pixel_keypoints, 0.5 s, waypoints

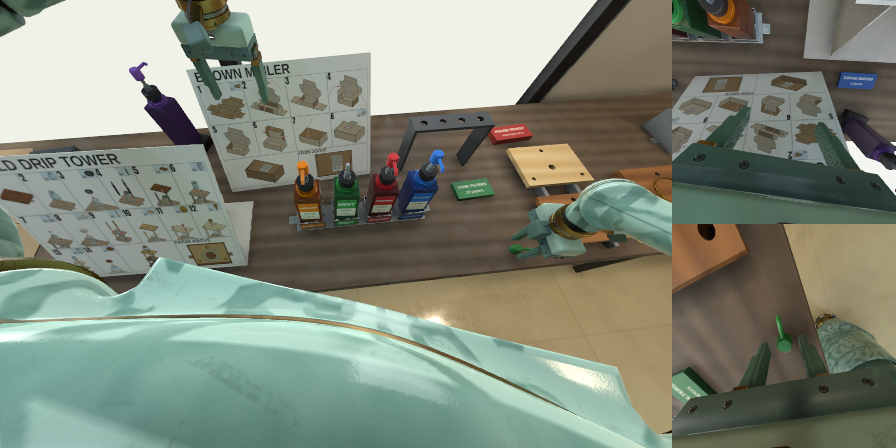R 468 56 567, 0 43 90, -5 90 -43, 40. L -192 -263 450, 0 43 90, -99 -9 5, 90. Base. Camera 565, 0 -43 -90

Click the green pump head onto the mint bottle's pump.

R718508535675526519679545539 L374192500 B500500500
